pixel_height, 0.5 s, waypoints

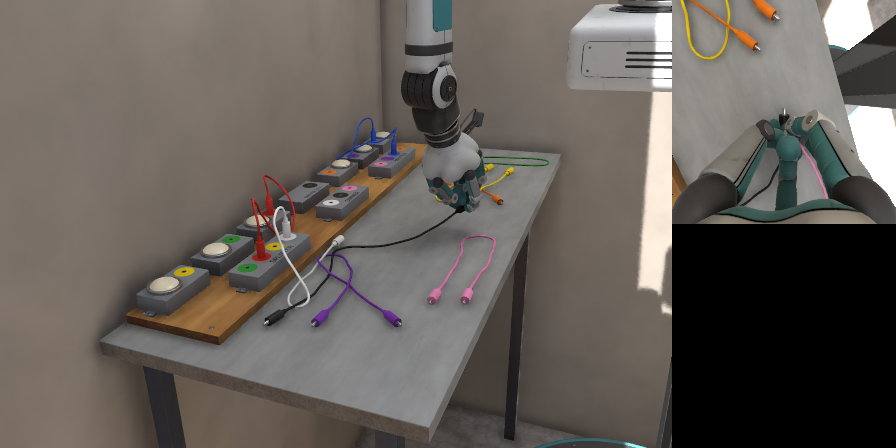R 210 418 1080, 29 91 30, -9 33 -94, 19, tips 0 19 115, -3 3 131, 8 9 145, 15 -15 90, -11 -5 145. Base. Camera 473, -2 38 92, 100 5 0

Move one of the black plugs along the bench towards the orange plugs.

R449212020501500500497t500505493i489501488m491493493r498498503l510507493
